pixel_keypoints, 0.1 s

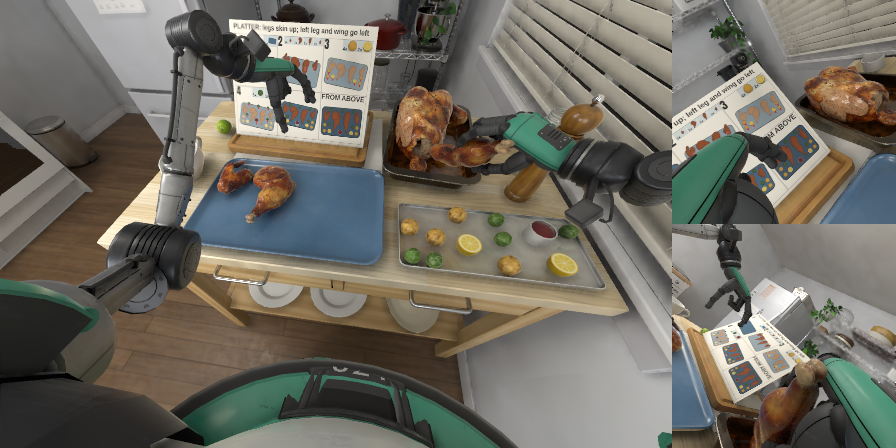R 260 -132 447, -34 -1 94, -53 -82 -20, 38, tips 16 19 124, 25 77 126, 6 67 124, -10 43 57, -22 42 52. L -88 -252 528, 28 51 81, -50 80 -33, 88, tips 15 4 125, 24 -98 125, 7 -98 126, -10 -40 66, -21 -39 60. Base. Head 9 50. Camera 479, -1 -60 -80

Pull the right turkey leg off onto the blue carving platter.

R707363453628408450621375449t504543483i496473492m500486494r500500500l500500499 L434256469457362495478309467t500499500i500500500m500500500r500500500l500500499 B500500500
